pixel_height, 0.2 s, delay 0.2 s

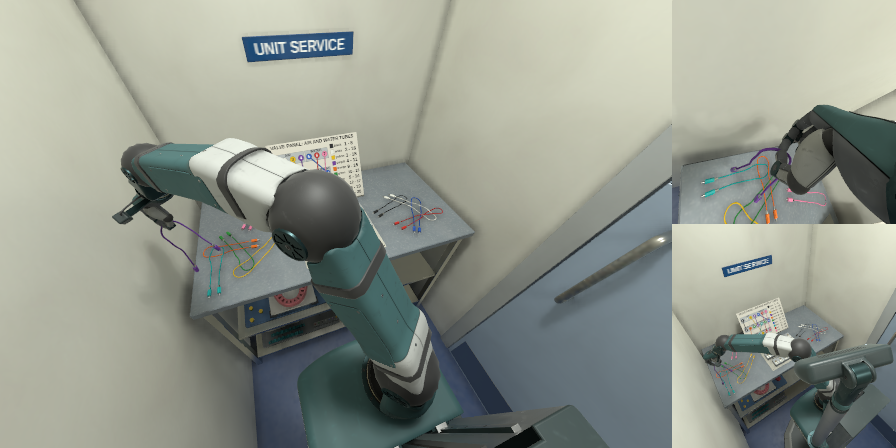R -436 427 390, 0 100 0, -87 0 49, 0, tips 18 38 107, 20 51 108, 6 45 63. Base. Head -19 47. Camera 740, 0 73 68, 100 0 0

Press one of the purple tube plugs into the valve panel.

R164223321500500500500t501507497i500493496m500500501 B500500500
